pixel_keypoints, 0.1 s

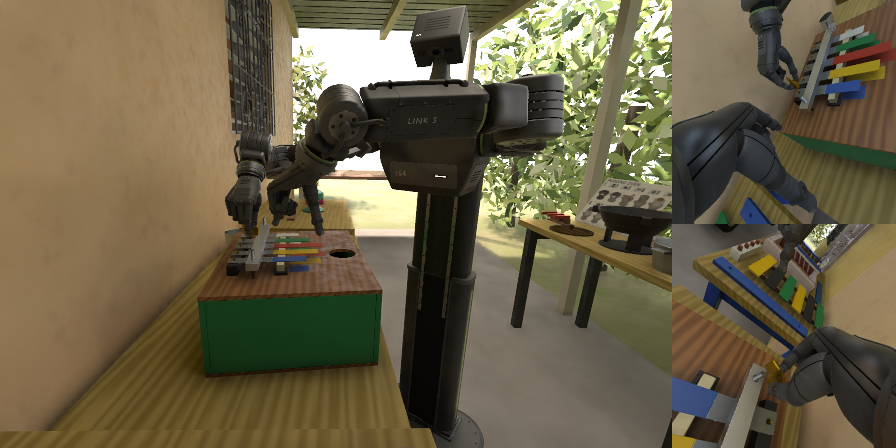R -187 12 712, -2 97 26, -9 26 -96, 6, tips 13 26 105, 13 52 105, 5 38 53, -8 35 47, -18 35 43. L -69 2 556, -2 97 26, 83 16 -53, 60, tips 13 11 103, 13 -87 104, 5 -37 62, -8 -34 55, -18 -32 50. Base. Camera 1318, 2 -97 -25

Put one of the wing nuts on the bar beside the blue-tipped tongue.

R412436486415517481413520490t501514496i502486495m500500500r500500500l500500500 L458394500476505503443495498t500500500i500498500m500501500l500500500 B500500500
